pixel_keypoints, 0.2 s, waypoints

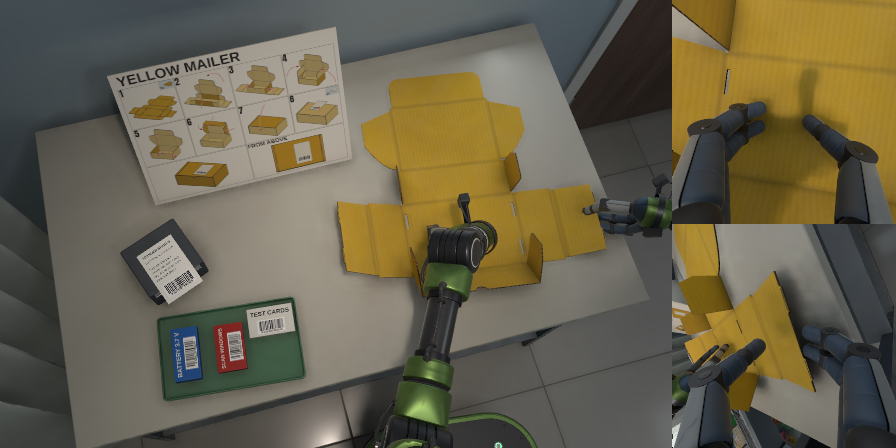R 529 -15 1401, -64 3 77, 72 37 58, 40, tips 0 -29 145, 12 28 147, -12 28 146. L 230 16 1398, -17 -9 98, 98 -13 16, 40, tips 0 29 146, 12 -27 146, -12 -28 147. Base. Camera 2144, 1 -33 -94

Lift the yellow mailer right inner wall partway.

R803482488738479490751494488t500500500i500500499m500500500 L634522507628511507594517505t500513502i500501500m500500500 B500500500
